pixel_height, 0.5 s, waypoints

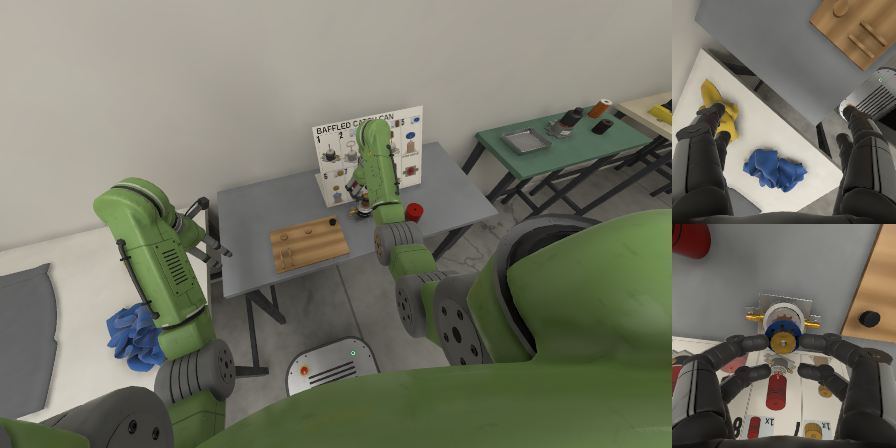R 103 655 544, 0 100 0, -89 0 -46, 29, tips 18 -22 130, 18 23 130, -18 22 130, -18 -22 130. L -359 550 289, -10 97 24, 81 22 -54, 126, tips 18 74 147, 18 -74 147, -18 -74 147, -18 74 147. Base. Head -17 57. Camera 746, 0 84 54, 100 0 0

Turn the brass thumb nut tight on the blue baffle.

R361197091500368500499t500500500i500500500m500500500r500501500 L201242196500501499500 B500501500
